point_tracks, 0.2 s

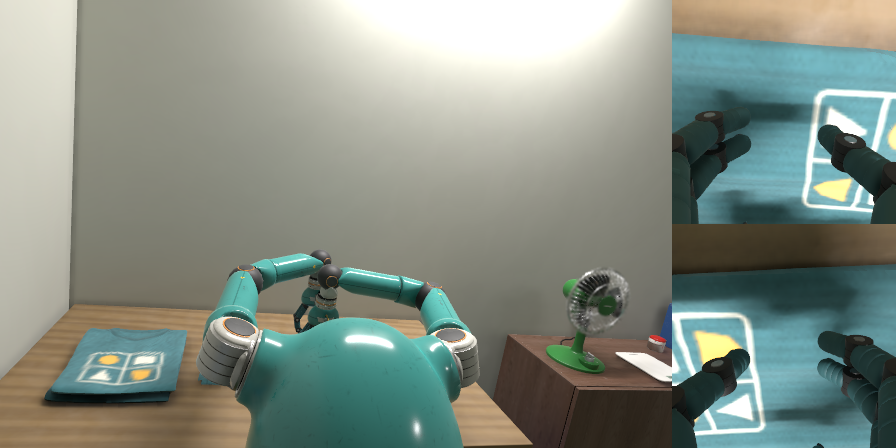R -53 373 1253, -15 96 23, -97 -10 -24, 51, tips 0 -34 145, 12 33 147, -12 33 147. L -80 346 1384, -13 98 13, 97 10 22, 50, tips 0 34 146, 12 -33 147, -12 -33 147. Base. Camera 669, 14 -97 -18
0: (323.0, 313.2, 1.225)
1: (328.6, 350.9, 1.261)
2: (305.1, 350.2, 1.245)
3: (0.000, -0.034, 0.145)
4: (0.012, 0.033, 0.147)
5: (-0.012, 0.033, 0.147)
10: (314.8, 294.4, 1.369)
11: (321.0, 330.6, 1.392)
12: (299.7, 329.8, 1.376)
13: (0.000, 0.034, 0.146)
14: (0.012, -0.033, 0.147)
15: (-0.012, -0.033, 0.147)
base: (0.000, 0.000, 0.000)

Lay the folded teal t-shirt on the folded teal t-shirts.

0: (321.1, 318.5, 1.230)
1: (326.8, 355.9, 1.266)
2: (303.1, 355.3, 1.249)
3: (0.000, -0.035, 0.145)
4: (0.012, 0.034, 0.146)
5: (-0.012, 0.034, 0.146)
10: (313.2, 299.3, 1.371)
11: (319.5, 335.4, 1.393)
12: (298.2, 334.6, 1.378)
13: (0.000, 0.035, 0.145)
